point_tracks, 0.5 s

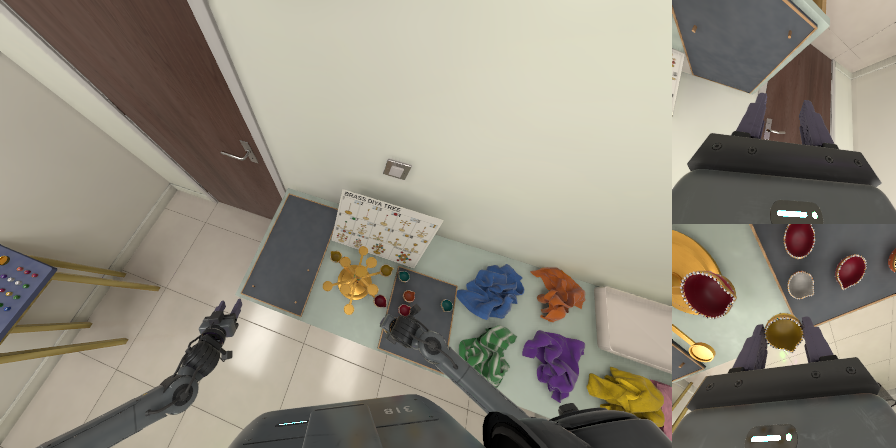R 204 387 843, 0 36 93, 83 52 -21, 50. L -370 285 789, -7 -36 93, -100 9 -3, 47. Base. Head -6 69. Camera 1079, 0 -36 -93
0: (397.2, 328.2, 0.731)
1: (381.1, 320.1, 0.851)
2: (397.2, 331.6, 0.836)
10: (215.1, 331.5, 0.677)
11: (220.2, 305.0, 0.788)
12: (239.5, 303.0, 0.790)
base: (0.000, 0.000, 0.000)
head: (-0.101, 1.200)

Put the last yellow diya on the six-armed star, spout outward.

0: (362.7, 313.4, 0.729)
1: (352.0, 308.7, 0.846)
2: (366.2, 317.2, 0.835)
head: (-0.098, 1.200)
